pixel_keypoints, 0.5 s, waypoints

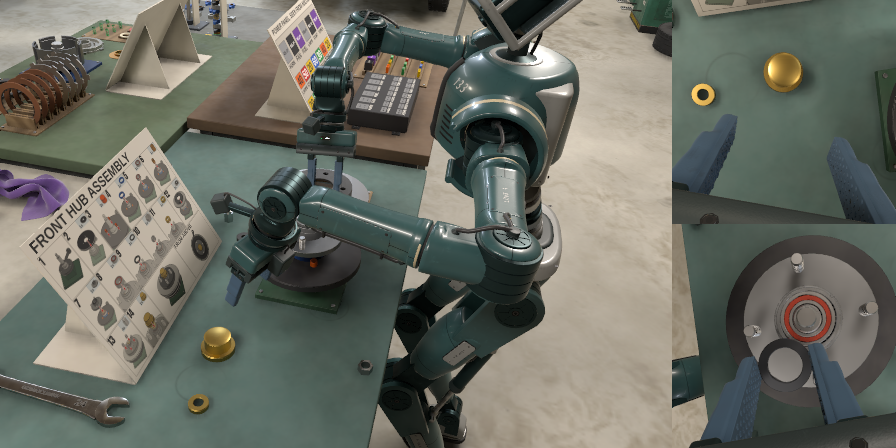R -24 -64 1209, -6 97 23, -99 -9 11, 37. L -138 96 983, -33 65 68, 55 -45 70, 69. Base. Camera 845, 6 -82 -57

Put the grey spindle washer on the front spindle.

R481366482484461477461455478 L432517500 B500500500
